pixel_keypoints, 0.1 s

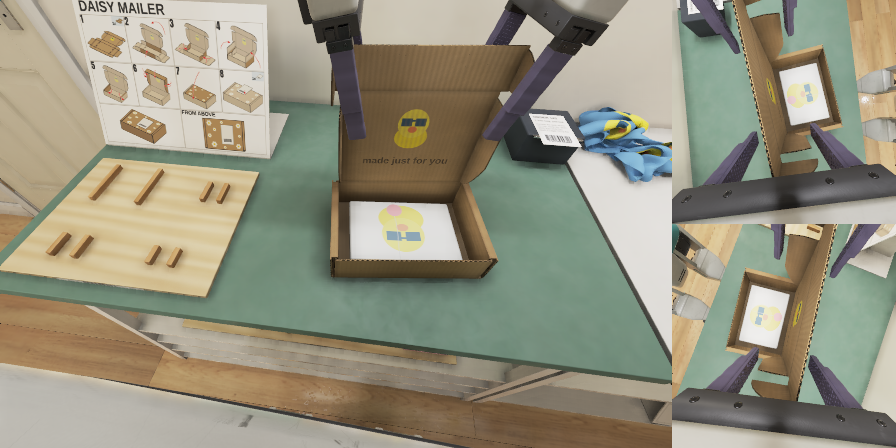R 217 -169 427, -21 59 78, -7 -80 59, 92. L 33 -172 428, 21 60 77, -9 80 -59, 95. Base. Head 9 53. Camera 1233, 0 -61 -79

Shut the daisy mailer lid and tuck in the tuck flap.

R707182488660359487631293495 L504187496517363497521298498 B500500500
